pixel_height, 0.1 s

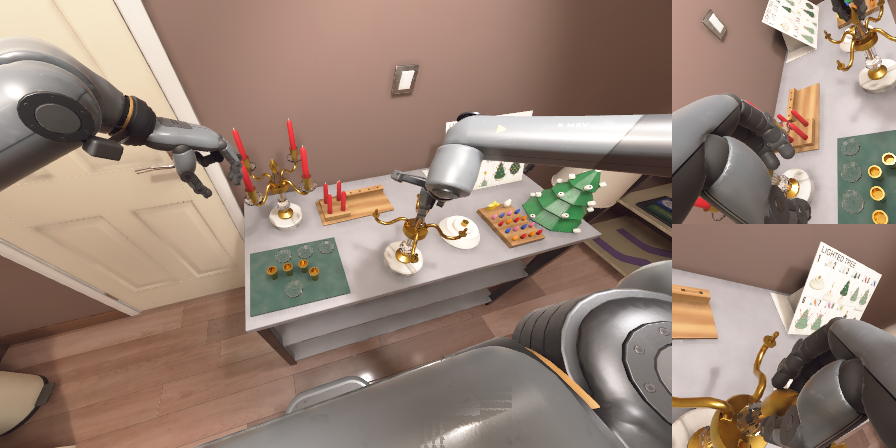R 232 424 409, 1 100 2, 48 -3 87, 26, tips 17 25 124, 25 68 124, 6 68 124, -13 40 67. L -223 280 336, 0 100 2, -71 1 -70, 39, tips 17 -19 124, 26 -75 125, 6 -75 125, -13 -40 67. Base. Head -16 50. Camera 689, 0 77 64, 100 0 0

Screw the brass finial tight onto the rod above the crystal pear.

R424207265500501500491t500506500i500496501m500495501r500500500 L219182410500500500501t500500500i500500500m500500500r500500500 B500500500 E500500
